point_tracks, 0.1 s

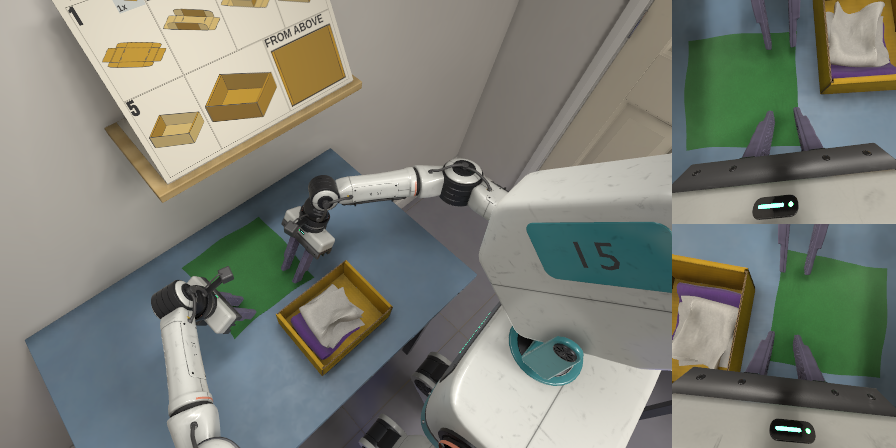R -112 121 1029, -33 73 60, -67 -63 39, 35. L -223 202 975, 28 24 93, 72 59 -36, 36. Base. Camera 969, 2 -54 -84
0: (304.4, 237.2, 0.957)
1: (298.0, 278.0, 1.018)
2: (284.3, 263.4, 1.040)
10: (215.3, 304.0, 0.863)
11: (250.3, 314.4, 0.964)
12: (235.5, 298.9, 0.985)
base: (0.000, 0.000, 0.000)

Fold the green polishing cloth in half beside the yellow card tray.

0: (302.6, 240.7, 0.963)
1: (296.2, 280.9, 1.024)
2: (282.6, 266.3, 1.046)
10: (213.8, 305.6, 0.869)
11: (248.7, 317.6, 0.968)
12: (235.2, 301.1, 0.990)
